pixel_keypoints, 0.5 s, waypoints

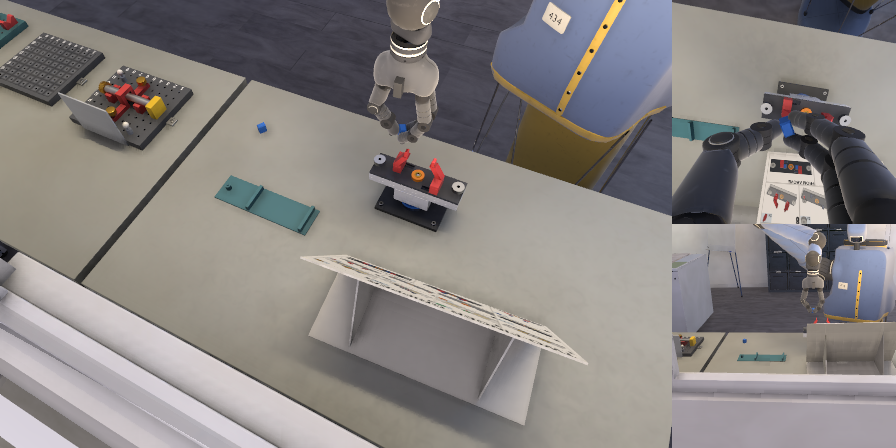R 125 -186 903, 5 53 85, 93 29 -23, 3, tips 0 -13 176, 15 15 178, -15 10 177. Base. Camera 1746, -6 -52 -85

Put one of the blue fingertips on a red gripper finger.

R577301506567370505575374506t500506498i500491496m500502501 B500500500
